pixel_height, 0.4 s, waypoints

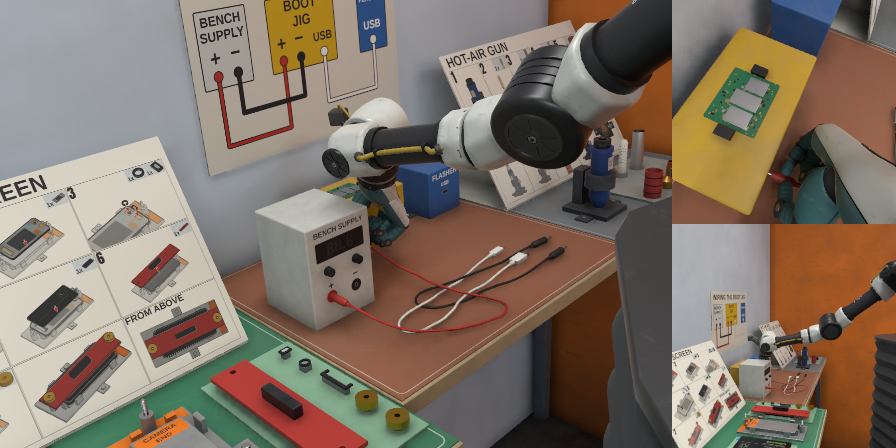R -17 482 1020, -56 82 -5, 65 48 59, 0, tips 14 35 106, 19 54 108, 7 45 62, -10 43 56, -22 42 51. Base. Camera 514, -4 40 92, 100 9 0

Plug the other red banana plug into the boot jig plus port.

R347242037501500501500t507518489i505480485m500500500r500500500l500499500 B500500500
